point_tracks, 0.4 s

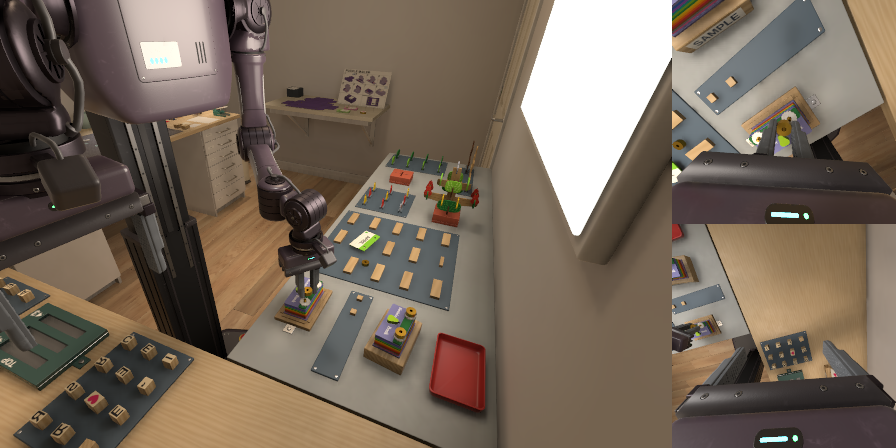R -233 67 316, -3 85 53, -54 43 -72, 110. L -65 149 736, -3 85 53, -89 22 -40, 20. Base. Camera 595, 3 -85 -53
0: (40.5, 178.3, 0.252)
1: (158.1, 257.4, 0.363)
2: (12.2, 337.2, 0.269)
10: (305.4, 245.6, 0.672)
11: (298.3, 291.1, 0.728)
12: (314.4, 285.8, 0.744)
base: (0.000, 0.000, 0.000)

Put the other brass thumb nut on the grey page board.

0: (42.1, 176.9, 0.253)
1: (158.9, 256.5, 0.364)
2: (13.5, 335.6, 0.269)
10: (333.7, 227.5, 0.722)
11: (327.5, 272.1, 0.776)
12: (337.1, 266.1, 0.796)
